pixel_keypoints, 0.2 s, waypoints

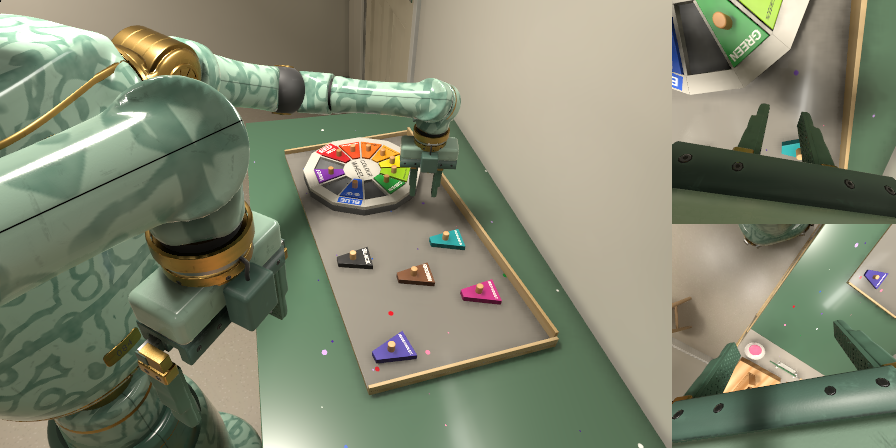R -87 111 433, 2 74 67, 51 -58 63, 110. L 186 -73 1077, 1 74 68, 100 6 -8, 34. Base. Camera 749, -1 -74 -67

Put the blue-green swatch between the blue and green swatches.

R371545500345785500442614500 L604396470610469471584466472 B500500500
